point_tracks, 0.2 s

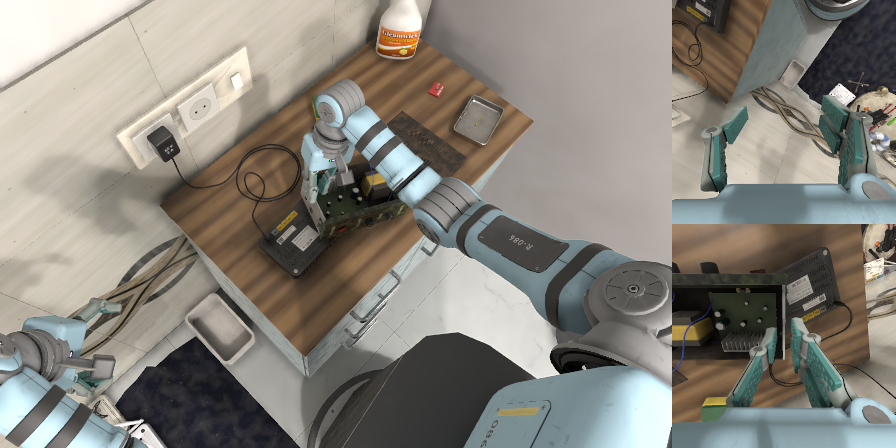R -38 -72 918, -19 51 84, -89 26 -37, 18. L -340 173 670, 4 14 99, -18 97 -13, 90. Camera 952, 4 -39 -92
0: (326.8, 148.0, 0.818)
1: (324.6, 184.8, 0.925)
2: (307.4, 189.1, 0.911)
10: (48.2, 353.2, 0.551)
11: (93.0, 380.0, 0.663)
12: (111.5, 304.0, 0.677)

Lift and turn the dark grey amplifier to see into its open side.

0: (325.6, 152.9, 0.833)
1: (323.3, 188.9, 0.940)
2: (306.4, 193.2, 0.925)
10: (48.2, 353.0, 0.551)
11: (93.0, 379.9, 0.663)
12: (111.6, 303.9, 0.677)
